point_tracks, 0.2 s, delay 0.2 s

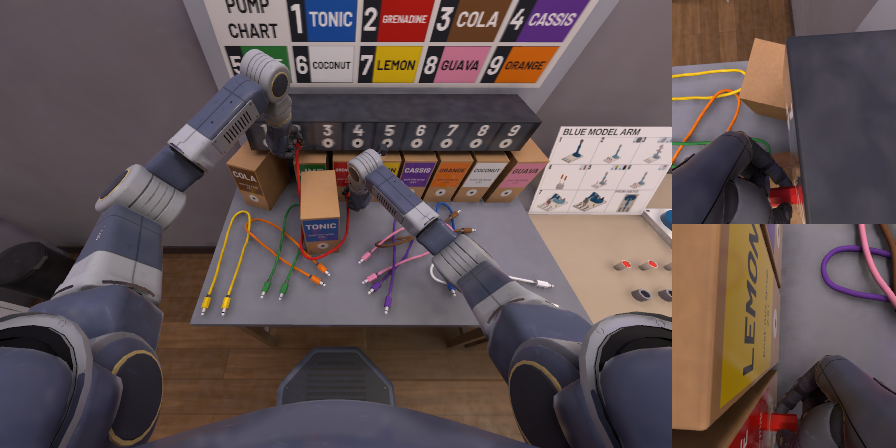R 43 -105 788, -52 -12 85, 63 62 48, 2, tips 6 36 122, 15 61 127, 7 45 63, -10 43 56, -22 42 51. L -108 -227 650, 51 -5 86, 70 -56 -45, 2, tips 7 -37 121, 16 -63 127, 7 -45 63, -10 -43 56, -22 -42 51. Base. Head 0 55. Camera 1442, 0 -57 -82
0: (370.2, 192.9, 0.686)
1: (345.5, 190.3, 0.782)
2: (349.4, 194.7, 0.793)
3: (0.006, 0.036, 0.122)
4: (0.015, 0.061, 0.127)
5: (0.007, 0.045, 0.063)
6: (-0.010, 0.043, 0.056)
7: (-0.022, 0.042, 0.051)
10: (263.7, 130.1, 0.548)
11: (299.1, 140.0, 0.646)
12: (294.4, 145.4, 0.655)
13: (0.007, -0.037, 0.121)
14: (0.016, -0.063, 0.127)
15: (0.007, -0.045, 0.063)
16: (-0.010, -0.043, 0.056)
17: (-0.022, -0.042, 0.051)
base: (0.000, 0.000, 0.000)
head: (0.000, 0.960)

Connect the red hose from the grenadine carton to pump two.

0: (373.9, 194.5, 0.681)
1: (347.3, 190.0, 0.773)
2: (352.5, 195.5, 0.788)
3: (0.007, 0.030, 0.122)
4: (0.015, 0.066, 0.126)
7: (-0.021, 0.041, 0.051)
10: (257.3, 130.3, 0.541)
11: (295.9, 138.2, 0.634)
12: (289.5, 145.2, 0.648)
13: (0.008, -0.032, 0.122)
14: (0.014, -0.068, 0.127)
16: (-0.010, -0.042, 0.056)
base: (0.001, 0.000, 0.000)
head: (0.001, 0.958)
